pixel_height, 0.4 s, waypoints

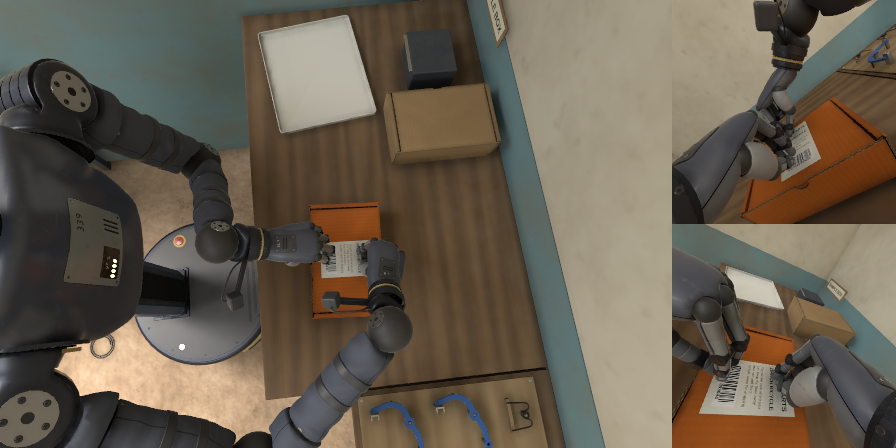R 64 812 126, -20 95 23, 26 -17 95, 0, tips 16 46 120, 26 52 126, 5 41 119, -10 42 60, -22 41 54. L -24 793 117, 43 90 2, -90 44 -4, 0, tips 15 -41 124, 24 -52 125, 6 -51 126, -10 -40 66, -21 -39 60. Base. Camera 902, 0 97 23, 100 0 0

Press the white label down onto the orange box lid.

R364255081499500501501t499496501i499499500m498510507r500500500l500500500 L329257086500500501501t500491497i499504498m499505498r500500495l501499495 B500500500
